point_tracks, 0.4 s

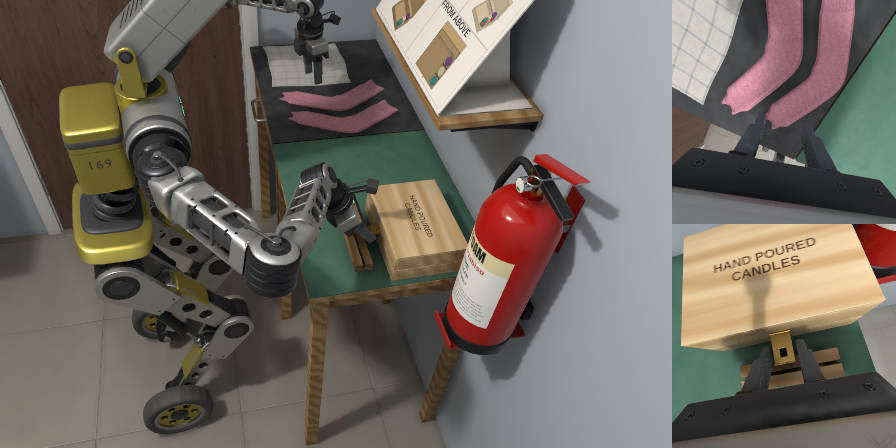R 72 15 1296, 51 49 70, 22 71 -67, 34. L -63 -416 1573, 2 66 75, 47 66 -59, 49. Base. Camera 991, 6 -69 -72
0: (339.7, 202.1, 1.212)
1: (363.3, 221.1, 1.314)
2: (369.4, 238.0, 1.278)
10: (310.0, 33.7, 1.483)
11: (317.9, 79.4, 1.552)
12: (306.8, 67.0, 1.593)
base: (0.000, 0.000, 0.000)

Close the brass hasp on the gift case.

0: (336.7, 200.9, 1.208)
1: (365.1, 217.0, 1.306)
2: (371.4, 234.0, 1.270)
10: (309.9, 33.7, 1.483)
11: (317.9, 79.4, 1.552)
12: (306.8, 67.0, 1.593)
